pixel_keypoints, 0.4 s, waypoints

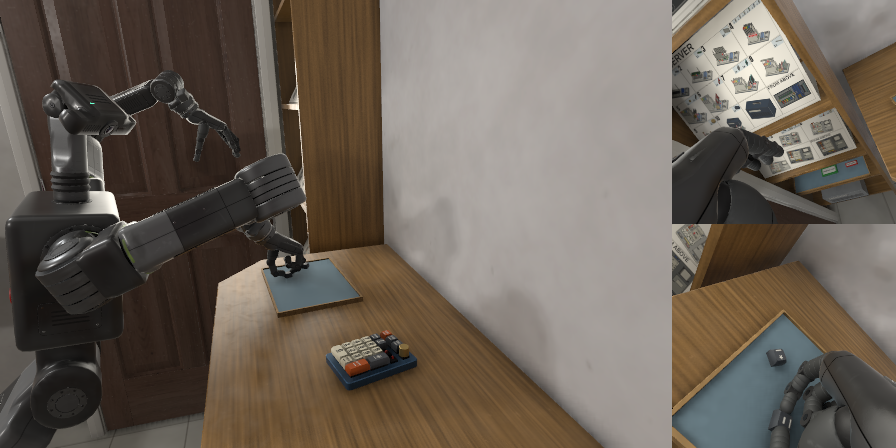R -125 138 1091, 5 96 29, 89 -18 42, 5, tips 18 32 107, 20 60 109, 6 44 67, -9 40 59, -21 40 53. L -347 -200 1210, 5 96 29, -87 18 -46, 96, tips 15 12 123, 21 -106 124, 4 -106 125, -13 -107 122, -28 -104 102. Base. Camera 451, -5 -96 -29

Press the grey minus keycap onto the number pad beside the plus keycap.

R448501488450567490455566486t500509496i501489494m500500497r499501499l500501498 L376333500361400500400393500 B500500500
